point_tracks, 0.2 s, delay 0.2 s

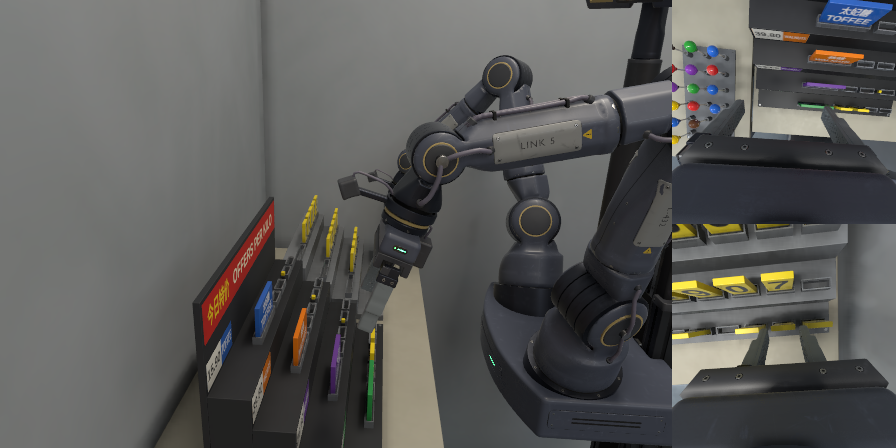R 125 31 1510, -36 87 34, 9 -33 94, 42. L 46 106 751, -35 87 33, 9 -32 94, 107. Base. Camera 620, 2 -94 -33
0: (397.3, 195.8, 1.469)
1: (380.0, 238.0, 1.480)
2: (380.2, 230.3, 1.539)
10: (402.1, 224.2, 0.711)
11: (369.1, 280.5, 0.810)
12: (366.6, 322.8, 0.691)
base: (0.000, 0.000, 0.000)

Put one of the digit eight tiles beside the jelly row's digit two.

0: (396.1, 199.0, 1.471)
1: (378.9, 241.1, 1.483)
2: (379.1, 233.3, 1.541)
10: (402.2, 224.1, 0.711)
11: (369.2, 280.4, 0.811)
12: (366.7, 322.7, 0.691)
